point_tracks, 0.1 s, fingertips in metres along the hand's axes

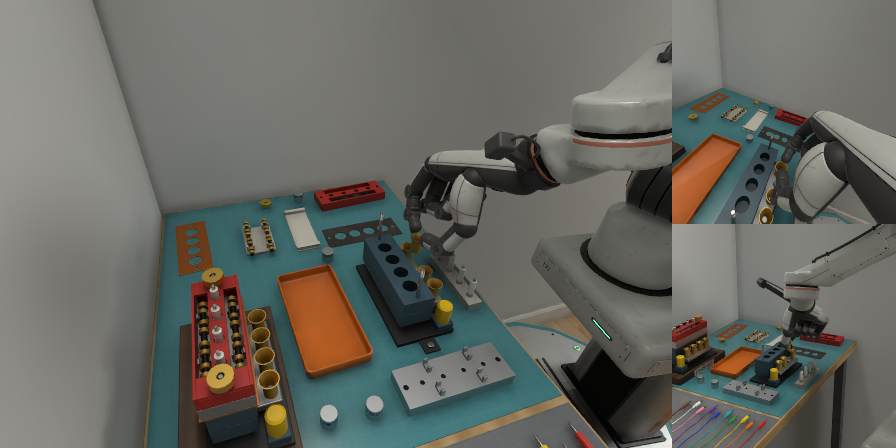R 129 23 586, -36 78 51, -29 -61 74, 5, tips 24 48 155, 26 83 157, 9 64 89, -14 61 80, -31 59 73. Base. Camera 462, 1 -81 -59
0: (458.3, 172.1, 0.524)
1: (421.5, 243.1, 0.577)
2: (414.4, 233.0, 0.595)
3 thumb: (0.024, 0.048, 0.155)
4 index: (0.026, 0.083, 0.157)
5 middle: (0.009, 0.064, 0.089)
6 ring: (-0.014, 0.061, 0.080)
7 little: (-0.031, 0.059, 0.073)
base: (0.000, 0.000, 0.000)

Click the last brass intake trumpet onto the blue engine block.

0: (456.2, 186.9, 0.538)
1: (420.2, 254.3, 0.592)
2: (414.4, 246.0, 0.606)
3 thumb: (0.025, 0.056, 0.151)
4 index: (0.027, 0.075, 0.153)
7 little: (-0.030, 0.059, 0.073)
